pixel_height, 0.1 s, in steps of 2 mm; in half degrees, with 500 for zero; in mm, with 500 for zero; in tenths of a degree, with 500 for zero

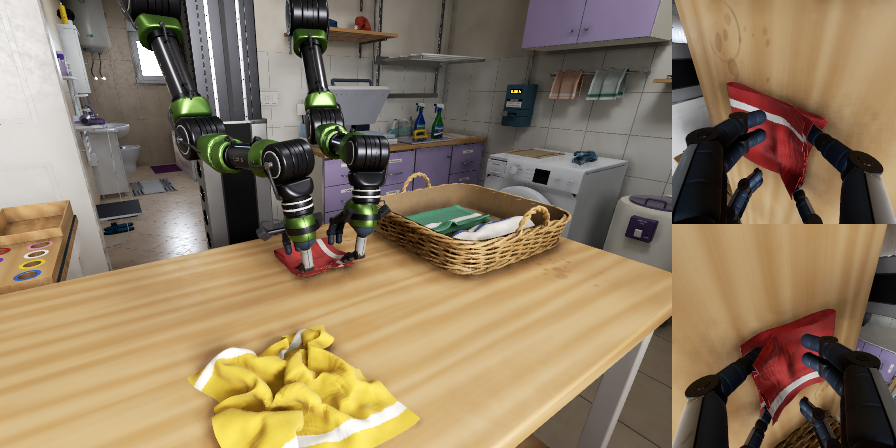R -84 350 694, -12 86 50, -42 -50 76, 39, tips 0 -29 145, 12 27 147, -12 27 147. L 13 349 742, -36 86 36, 43 50 -75, 39, tips 0 29 145, 12 -28 146, -12 -27 146. Base. Camera 1263, 0 36 93, 100 0 0

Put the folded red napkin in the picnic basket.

R297256458499500499502t500499500i500501500m500501500 L340246458499500499501t500501500i500500500m500499500 B500500500
